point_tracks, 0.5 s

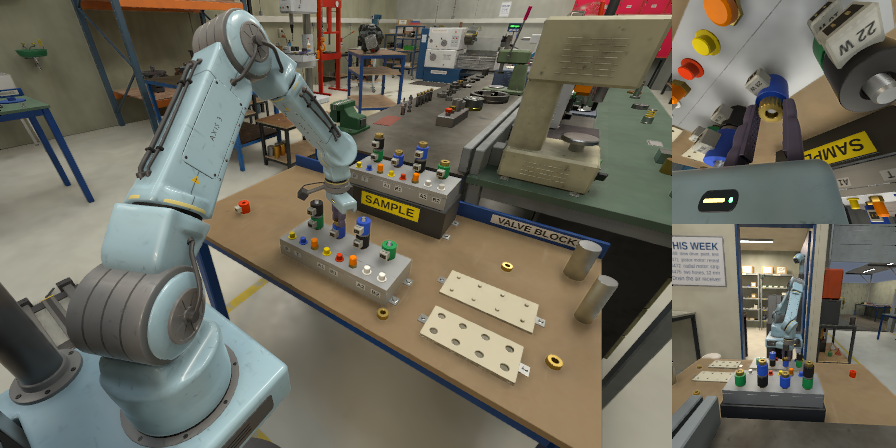R 1 -20 860, 0 83 55, -44 -50 75, 27. Base. Camera 572, 0 -84 -55
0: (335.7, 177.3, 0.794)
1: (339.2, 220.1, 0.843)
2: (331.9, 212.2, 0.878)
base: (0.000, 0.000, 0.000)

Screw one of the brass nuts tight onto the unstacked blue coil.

0: (341.6, 178.3, 0.794)
1: (338.9, 218.6, 0.853)
2: (343.2, 215.7, 0.866)
